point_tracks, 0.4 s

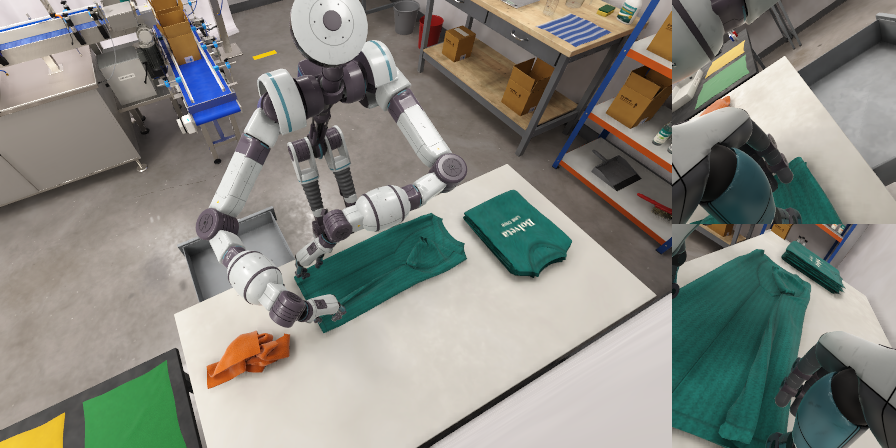R -35 325 1286, 4 58 81, 93 -32 18, 31, tips 22 32 153, 30 83 155, 6 83 154. L -94 168 1398, 5 58 81, 87 -43 25, 30, tips 21 -33 153, 30 -83 155, 6 -83 154. Base. Camera 2094, -5 -59 -81
0: (322.7, 301.5, 1.188)
1: (318.3, 318.1, 1.281)
2: (331.7, 312.8, 1.290)
3: (0.022, 0.032, 0.153)
4: (0.030, 0.083, 0.155)
5: (0.006, 0.083, 0.154)
10: (306.9, 250.5, 1.301)
11: (316.2, 263.9, 1.405)
12: (304.7, 269.9, 1.392)
13: (0.021, -0.033, 0.153)
14: (0.030, -0.083, 0.155)
15: (0.006, -0.083, 0.154)
base: (0.000, 0.000, 0.000)

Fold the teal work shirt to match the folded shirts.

0: (323.0, 300.8, 1.198)
1: (318.8, 317.7, 1.290)
2: (331.7, 311.6, 1.301)
10: (301.2, 254.7, 1.308)
11: (311.1, 267.9, 1.411)
12: (299.1, 273.6, 1.399)
13: (0.021, -0.032, 0.153)
15: (0.006, -0.084, 0.154)
